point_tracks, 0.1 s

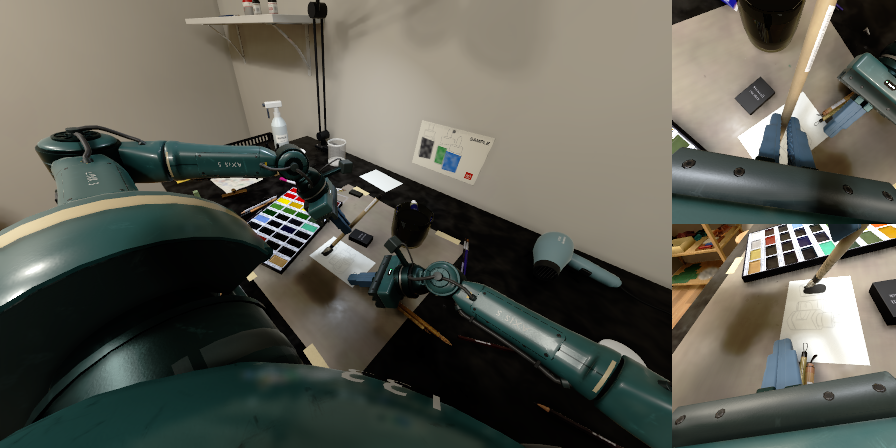R 44 135 545, -75 15 64, 45 -59 67, 0. L 24 7 562, 54 62 56, 2 66 -75, 10. Base. Head 46 41. Camera 477, 0 -75 -66
0: (399.4, 279.2, 0.467)
1: (351.5, 281.7, 0.538)
2: (354.8, 275.5, 0.551)
10: (316.5, 192.2, 0.495)
11: (345.0, 229.7, 0.551)
12: (344.4, 221.8, 0.574)
base: (0.000, 0.000, 0.000)
head: (0.800, 0.722)

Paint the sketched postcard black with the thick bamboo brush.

0: (399.4, 279.7, 0.469)
1: (351.8, 282.5, 0.540)
2: (355.1, 276.3, 0.553)
10: (315.1, 192.4, 0.494)
11: (343.7, 228.7, 0.554)
12: (343.3, 223.3, 0.569)
